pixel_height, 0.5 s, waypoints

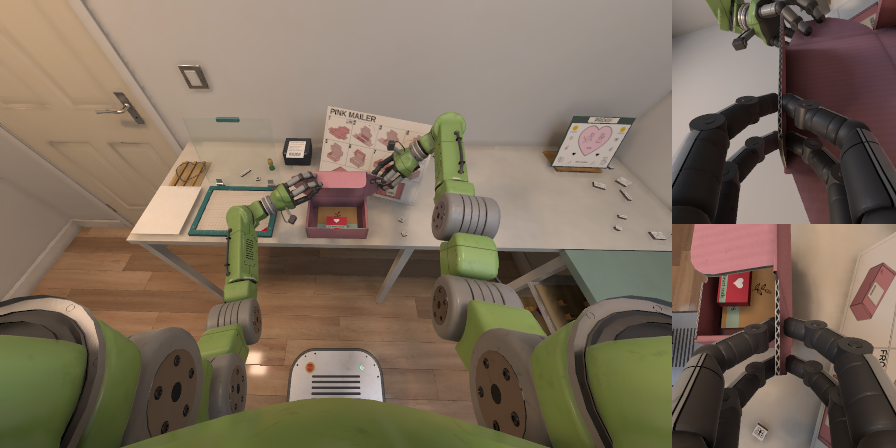R 142 556 556, -64 76 -1, 1 2 100, 0, tips 19 -7 146, 18 6 146, -18 6 146, -18 -7 146. L -64 519 517, 87 -14 47, 0 96 28, 0, tips 18 4 146, 18 -9 146, -18 -6 146, -18 7 146. Base. Head 0 56. Camera 719, 0 83 56, 100 0 0

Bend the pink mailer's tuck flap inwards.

R376180163500500500501t500518490i500477487m500476486r500524486 L315181202491500500500t500485492i500527485m500524486r500476486 B500500500
